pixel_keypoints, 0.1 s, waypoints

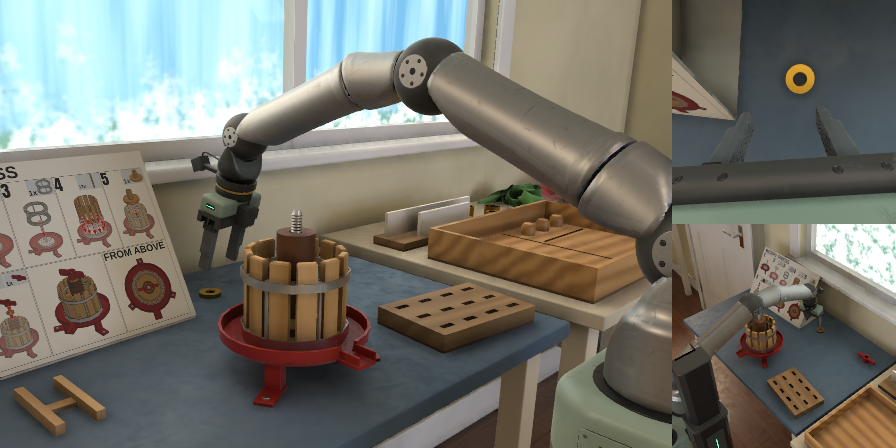R -205 58 1212, -26 91 34, 49 -18 85, 64. Base. Camera 434, 3 -97 -23

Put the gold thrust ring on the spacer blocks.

R388479535360577535390560533
